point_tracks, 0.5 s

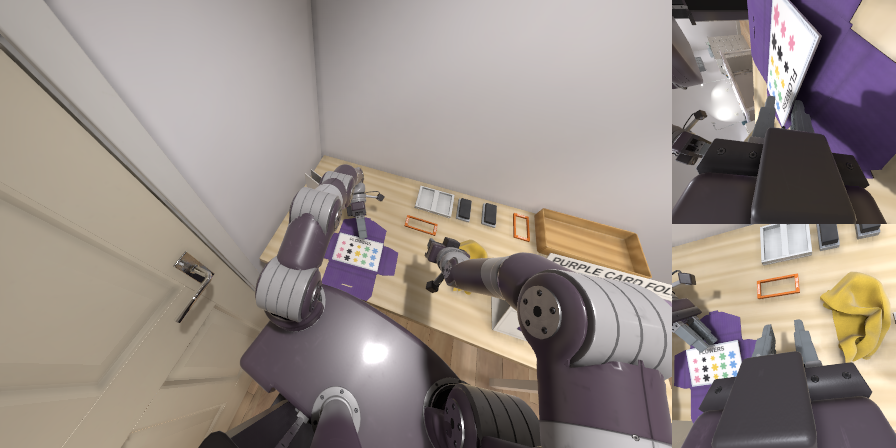R 315 66 715, 17 -19 97, 95 29 -11, 30. L 102 41 870, 15 99 -3, 16 0 99, 26. Base. Camera 1573, 0 -54 -84
0: (448.1, 257.4, 0.599)
1: (428.4, 242.0, 0.718)
2: (444.4, 246.8, 0.712)
10: (357.2, 202.7, 0.873)
11: (362.2, 233.7, 0.893)
12: (361.7, 234.2, 0.848)
base: (0.000, 0.000, 0.000)

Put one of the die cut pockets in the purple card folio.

0: (448.0, 257.5, 0.599)
1: (428.4, 242.0, 0.718)
2: (444.3, 246.8, 0.712)
10: (360.5, 189.7, 0.866)
11: (365.5, 221.2, 0.886)
12: (365.2, 221.1, 0.841)
